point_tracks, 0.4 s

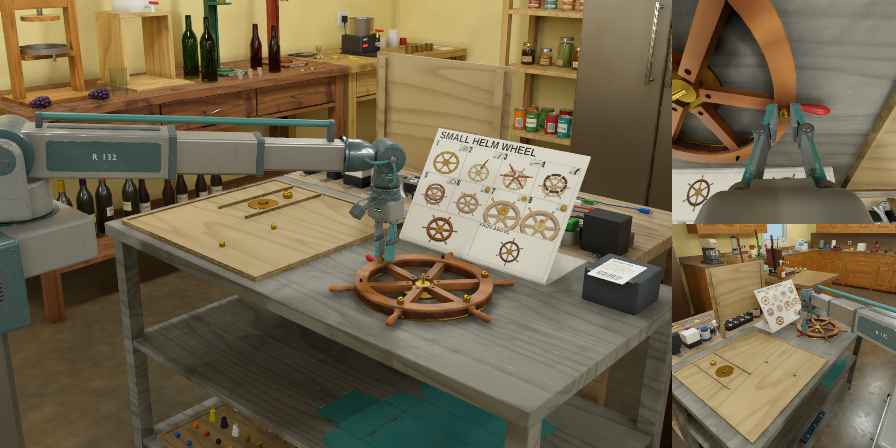R 112 66 1782, 0 94 33, -72 -23 65, 16. Camera 703, 0 -94 -33
0: (384.9, 201.8, 1.742)
1: (389.9, 253.8, 1.770)
2: (377.9, 249.8, 1.794)

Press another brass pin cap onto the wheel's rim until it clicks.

0: (384.5, 199.1, 1.741)
1: (391.2, 251.7, 1.766)
2: (375.7, 246.6, 1.797)
